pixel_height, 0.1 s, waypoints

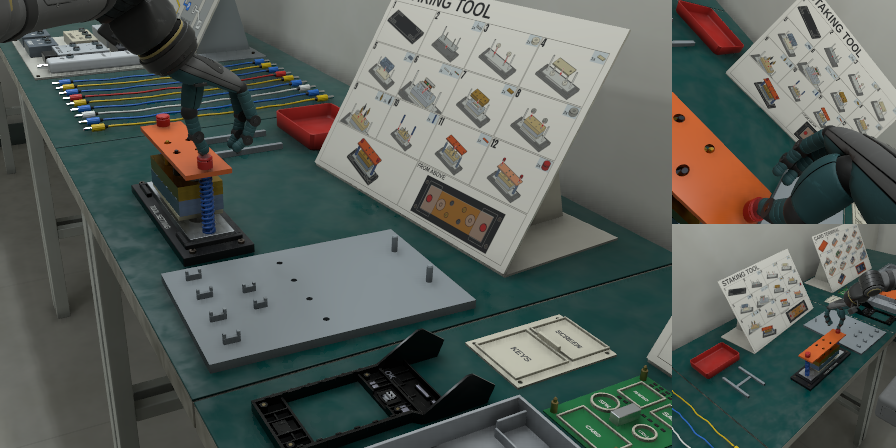R -133 303 870, 1 100 0, 89 0 45, 24, tips 13 21 104, 18 57 105, 3 58 105. Base. Camera 434, 0 42 91, 100 -1 0

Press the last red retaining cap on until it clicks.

R218142130500501500501t500500500i500500500m500501500 B499499500
